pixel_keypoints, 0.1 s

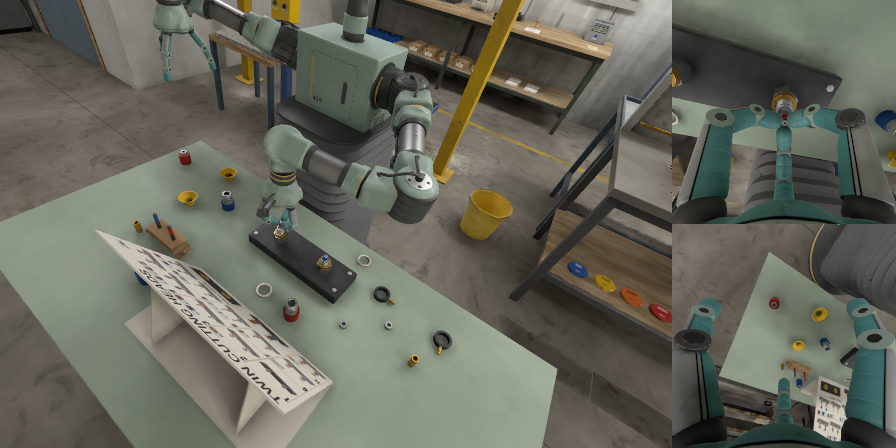R -436 -449 887, -14 69 71, 79 51 -34, 142, tips 0 -82 147, 71 41 147, -71 41 147. L -141 -1 819, -14 69 71, -98 1 -21, 8, tips 0 13 132, 10 -5 131, -11 -6 132. Base. Camera 685, 13 -69 -71

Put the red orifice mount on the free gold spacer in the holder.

R336189500 L446447502441500503449500501t500496498i496502497m505503497 B500500500
